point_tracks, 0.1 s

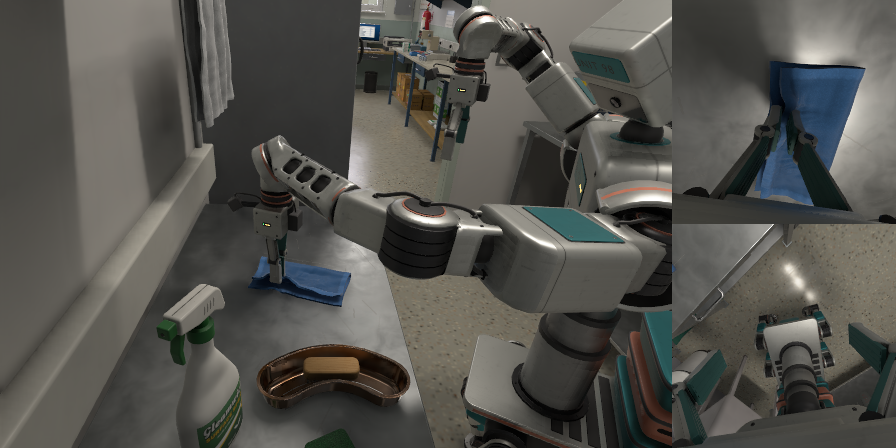R 284 -178 989, -6 88 48, 43 -41 80, 144. L -129 110 905, -6 87 48, 28 -45 85, 8. Camera 1474, 6 -88 -48
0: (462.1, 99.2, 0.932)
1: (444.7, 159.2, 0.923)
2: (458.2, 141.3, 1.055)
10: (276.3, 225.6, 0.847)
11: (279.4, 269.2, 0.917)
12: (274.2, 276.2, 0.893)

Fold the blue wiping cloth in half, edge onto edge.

10: (276.6, 224.0, 0.846)
11: (279.2, 268.3, 0.914)
12: (274.8, 274.2, 0.894)
